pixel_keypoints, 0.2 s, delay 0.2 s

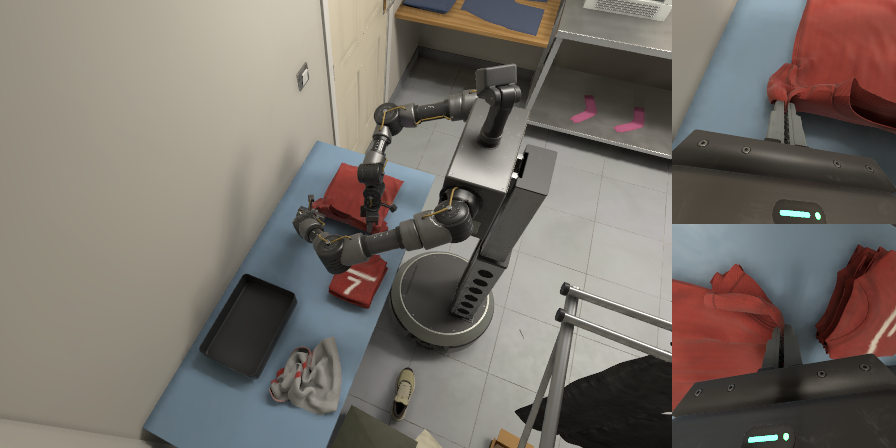R 140 16 1732, -3 70 72, 2 72 -70, 3. L -93 -52 1795, 11 -23 97, 93 35 -3, 3. Base. Camera 1573, -6 -52 -85

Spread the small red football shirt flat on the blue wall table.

R535474500532504498532506503 L473490501478482501476481501 B500500500
